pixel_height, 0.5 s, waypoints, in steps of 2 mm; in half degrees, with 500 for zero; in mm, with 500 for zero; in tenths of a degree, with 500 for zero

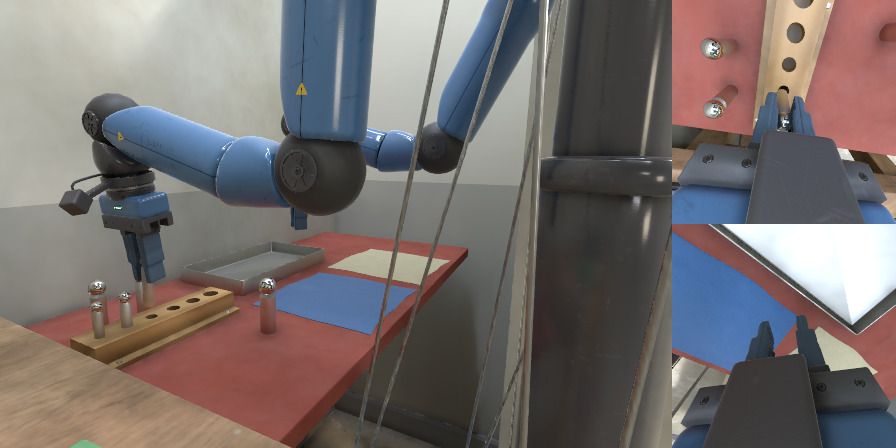R -85 150 885, 0 100 0, -29 0 96, 29. L -286 174 572, 7 99 12, 88 0 -48, 18. Base. Camera 1082, 0 17 99, 100 -1 0

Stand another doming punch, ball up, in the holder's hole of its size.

R298222466 L149276450500501500492 B500500500
